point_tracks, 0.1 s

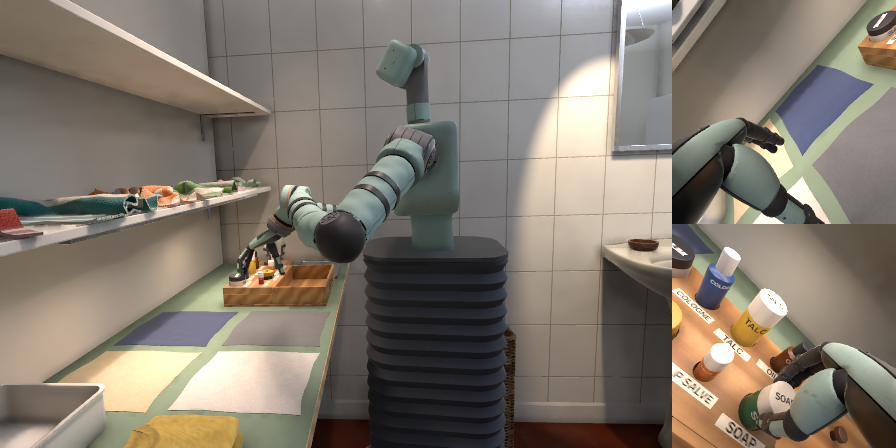R -230 122 1573, 2 99 12, -99 0 16, 30, tips 12 16 104, 18 58 105, 4 60 105. L -185 121 1046, 4 99 13, 100 -3 -10, 81, tips 13 10 103, 18 -89 104, 3 -90 105. Base. Camera 438, -4 -99 -14
0: (272.9, 223.8, 1.558)
1: (280.7, 255.2, 1.569)
2: (267.9, 255.1, 1.577)
3: (0.012, 0.016, 0.104)
4: (0.018, 0.058, 0.105)
5: (0.004, 0.060, 0.105)
10: (258.6, 223.9, 1.030)
11: (281.2, 270.7, 1.041)
12: (242.2, 271.3, 1.051)
13: (0.013, 0.010, 0.103)
14: (0.018, -0.089, 0.104)
15: (0.003, -0.090, 0.105)
base: (0.000, 0.000, 0.000)

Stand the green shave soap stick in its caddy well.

0: (273.1, 224.7, 1.558)
1: (278.9, 256.1, 1.570)
2: (269.9, 256.0, 1.576)
3: (0.014, 0.033, 0.101)
4: (0.017, 0.048, 0.102)
5: (0.004, 0.054, 0.103)
